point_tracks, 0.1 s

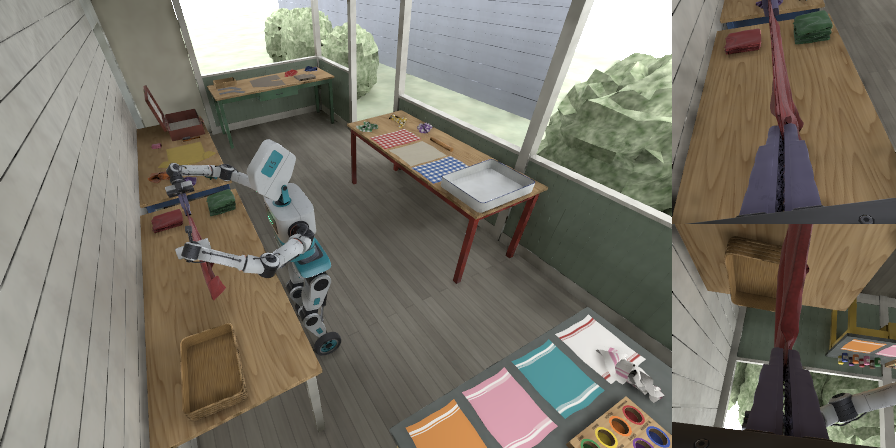R -765 -56 1677, 39 89 -22, 90 -31 32, 3. L -638 100 1480, -34 -1 94, 89 -32 32, 3. Base. Camera 1506, -5 -77 -64
0: (180.2, 191.8, 1.703)
1: (184.6, 212.8, 1.674)
2: (189.2, 211.4, 1.681)
10: (193.1, 247.2, 1.367)
11: (197.5, 244.2, 1.483)
12: (192.4, 245.9, 1.476)
base: (0.000, 0.000, 0.000)

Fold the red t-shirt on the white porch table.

0: (180.2, 191.8, 1.704)
1: (184.3, 212.8, 1.674)
2: (189.5, 211.3, 1.682)
10: (193.1, 247.3, 1.367)
11: (197.2, 244.3, 1.483)
12: (192.7, 245.9, 1.476)
